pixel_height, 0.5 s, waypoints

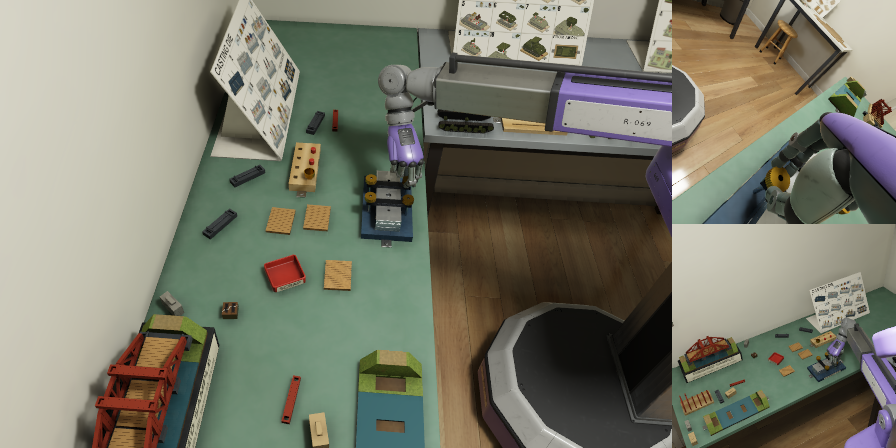R 190 893 939, 1 100 0, 23 0 -97, 18, tips 15 32 121, 24 64 122, 6 65 122, -8 29 64, -17 31 57. Base. Camera 975, 1 75 66, 100 -2 0

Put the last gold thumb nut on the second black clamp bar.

R408177081500634501486t501512496i499494499m500491496r500500499l501500501 B500500500
